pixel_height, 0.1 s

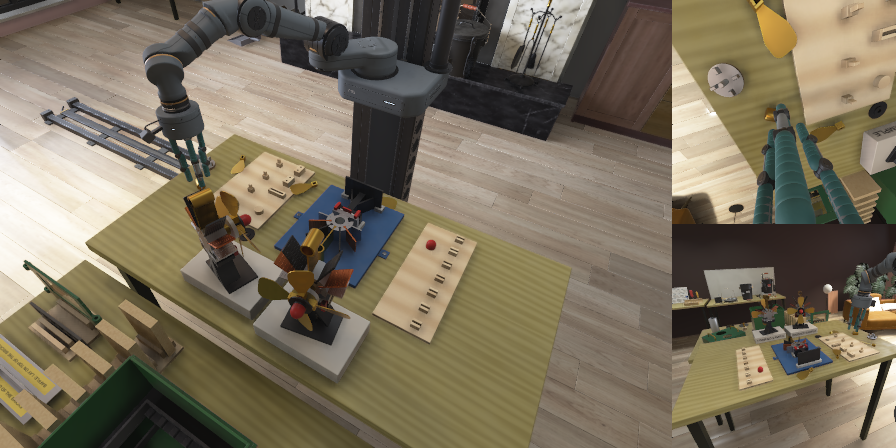R -363 698 831, 4 100 -9, 100 -5 -6, 39. Base. Camera 745, 1 73 69, 100 -1 0

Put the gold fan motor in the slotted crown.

R198177047519500510500 B500500500
